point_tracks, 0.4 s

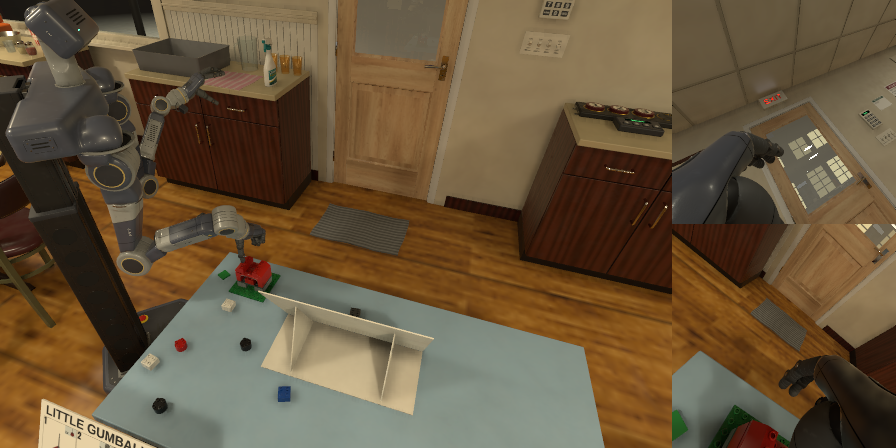R -286 86 1248, -3 79 61, 32 -57 76, 73, tips 15 2 125, 24 90 125, 6 90 125, -10 41 61, -22 40 55. L -470 -544 1507, 68 -7 73, -31 88 37, 96, tips 15 12 123, 21 -106 124, 4 -106 125, -13 -107 122, -28 -104 102. Base. Camera 955, 3 -79 -61
0: (244.3, 220.2, 1.175)
1: (241.5, 258.0, 1.213)
2: (255.4, 240.6, 1.283)
3: (0.015, 0.002, 0.125)
4: (0.024, 0.090, 0.125)
5: (0.006, 0.090, 0.125)
6: (-0.010, 0.041, 0.061)
7: (-0.022, 0.040, 0.055)
10: (188.7, 80.7, 1.420)
11: (214.8, 101.4, 1.529)
12: (220.3, 72.0, 1.486)
13: (0.015, 0.012, 0.123)
14: (0.021, -0.106, 0.124)
15: (0.004, -0.106, 0.125)
16: (-0.013, -0.107, 0.122)
17: (-0.028, -0.104, 0.102)
base: (0.000, 0.000, 0.000)

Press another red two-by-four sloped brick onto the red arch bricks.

0: (245.6, 221.2, 1.185)
1: (243.0, 258.4, 1.225)
2: (256.5, 241.3, 1.293)
3: (0.015, 0.004, 0.125)
6: (-0.010, 0.041, 0.064)
7: (-0.022, 0.040, 0.058)
10: (188.5, 80.7, 1.419)
11: (214.7, 101.4, 1.528)
12: (220.2, 72.0, 1.486)
